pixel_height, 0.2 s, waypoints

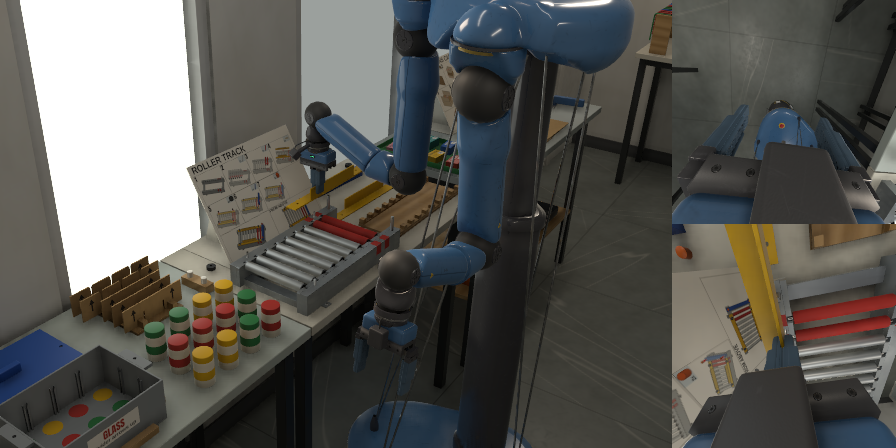R -38 933 1982, 0 100 0, 81 0 -58, 3. L 102 934 1142, -11 99 -13, -77 0 63, 94. Base. Camera 1081, 1 47 88, 100 -2 0

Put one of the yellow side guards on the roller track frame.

R305195147500500500497 L380375148 B500500500
